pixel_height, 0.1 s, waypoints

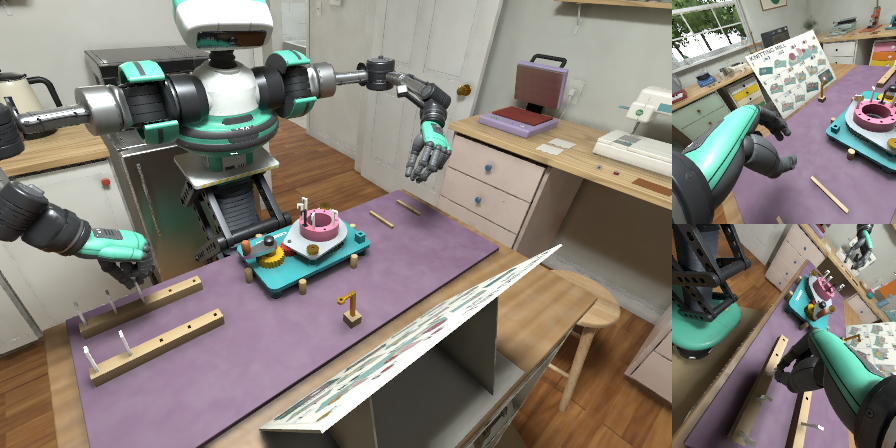R -350 466 467, 0 100 -1, 77 1 64, 0, tips 15 39 124, 16 53 126, 7 44 69, -10 40 61, -21 39 55. L 205 381 772, -37 88 -29, -21 23 95, 31, tips 15 -24 124, 23 -69 125, 6 -70 125, -10 -40 66, -22 -39 60. Base. Camera 558, 2 57 82, 100 -4 0

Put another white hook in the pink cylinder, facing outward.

R135264124501502500500t501508497i501491497m500500498r500500498l500501498 L412173177500500500501t500500500i500499500m500499500r500499500l500500500 B500500500
